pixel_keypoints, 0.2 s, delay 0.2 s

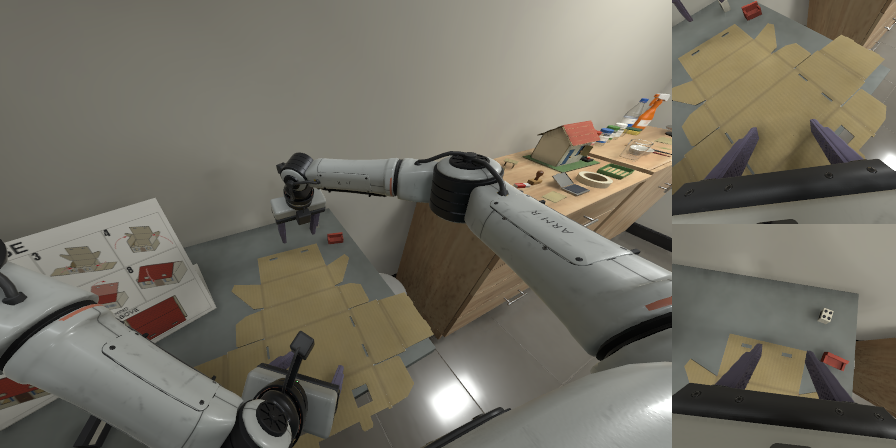R -114 30 680, -15 53 83, 90 -27 33, 80. L -45 290 456, 14 29 95, 97 16 -19, 96. Base. Camera 540, 0 -77 -64

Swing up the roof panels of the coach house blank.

R456483573442521566471507562 L460750524504726518452703518 B500500500
